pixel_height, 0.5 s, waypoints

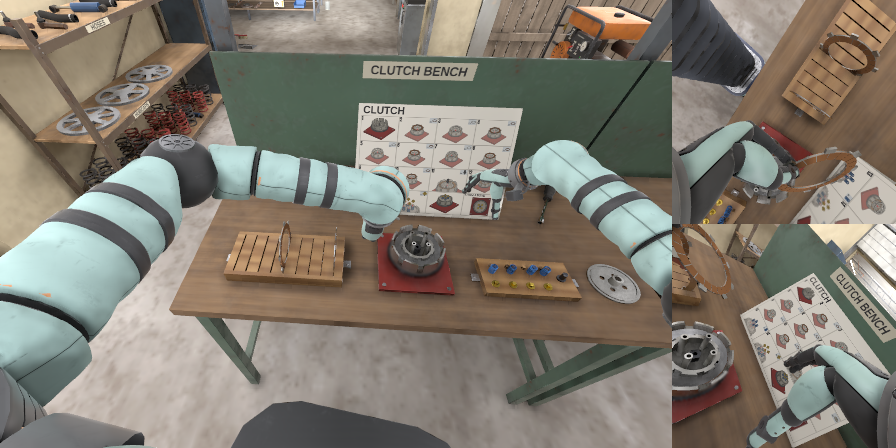R 349 485 511, 0 100 0, -39 0 92, 81, tips 13 -10 103, 18 89 104, 3 90 105. L 83 477 456, 18 45 87, 8 -89 45, 0, tips 13 -33 104, 16 -43 105, 6 -38 52. Base. Head 11 47. Camera 702, 0 74 67, 100 0 0

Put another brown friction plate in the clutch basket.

Rt500500500i500500500m500500500 L398230183531550486500t504489496i500511495m500500500 B500500500 E500500
